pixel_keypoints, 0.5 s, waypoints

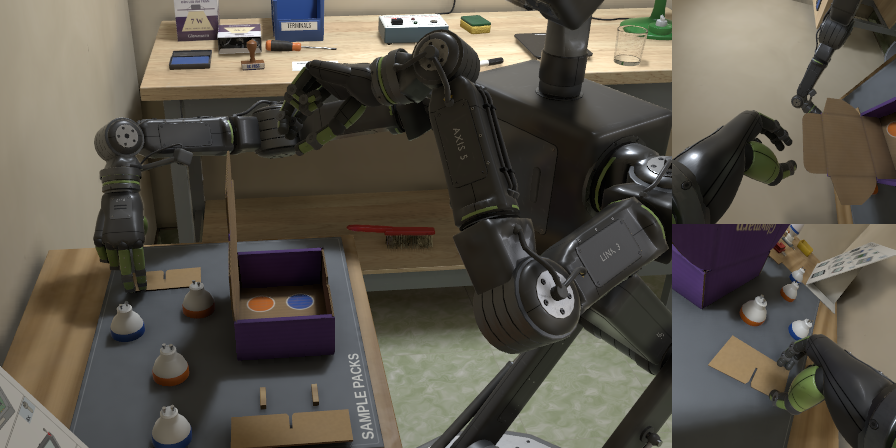R -324 84 1309, 0 87 50, 13 49 -86, 38, tips 15 19 124, 24 71 125, 6 74 125, -10 41 58, -21 41 52. L -51 -114 1041, -70 69 18, 49 64 -59, 22, tips 15 -28 125, 24 -65 126, 6 -65 125, -10 -41 66, -21 -39 60. Base. Camera 754, 0 -87 -50

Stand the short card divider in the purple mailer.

R321428504337512502332534512t501513498i500494499m500493498r499501498l500501499 L510261542458375540443349539t500500500i500500500m500500500r499500500l500500500 B500500500
